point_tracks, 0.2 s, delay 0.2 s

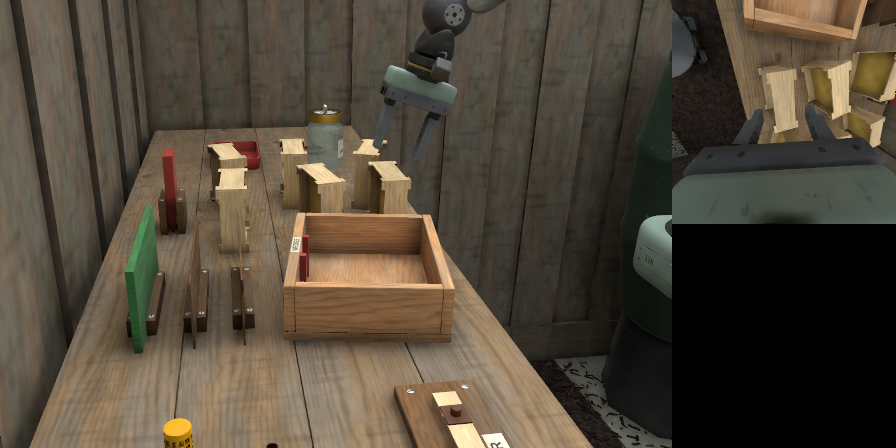R 103 -128 1095, -31 90 31, -93 -23 -27, 60. Camera 437, 1 -93 -37
0: (422.5, 75.9, 1.058)
1: (418.8, 152.1, 1.105)
2: (374.9, 139.3, 1.084)

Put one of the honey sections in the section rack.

0: (415.9, 96.2, 1.069)
1: (410.6, 170.4, 1.115)
2: (369.8, 158.5, 1.095)
